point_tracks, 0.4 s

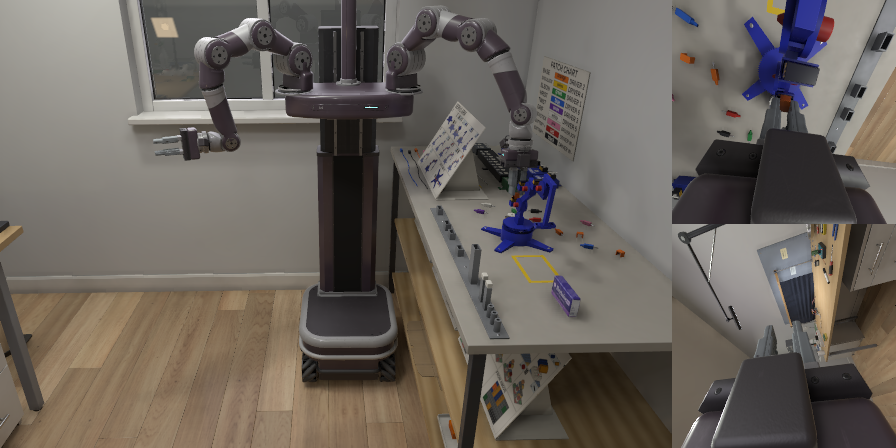R -556 -240 1651, -94 15 -32, 3 94 35, 26. L 539 -100 1581, -1 97 26, -100 0 -3, 13. Base. Camera 725, -1 -91 -42
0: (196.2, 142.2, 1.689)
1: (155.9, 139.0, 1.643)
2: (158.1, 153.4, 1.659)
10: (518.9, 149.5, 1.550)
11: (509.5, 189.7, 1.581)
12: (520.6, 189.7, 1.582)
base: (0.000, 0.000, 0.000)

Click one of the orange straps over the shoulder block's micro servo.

0: (196.2, 142.1, 1.690)
1: (155.9, 138.8, 1.644)
2: (158.2, 153.2, 1.660)
10: (521.6, 151.5, 1.531)
11: (512.4, 190.6, 1.578)
12: (519.1, 190.5, 1.579)
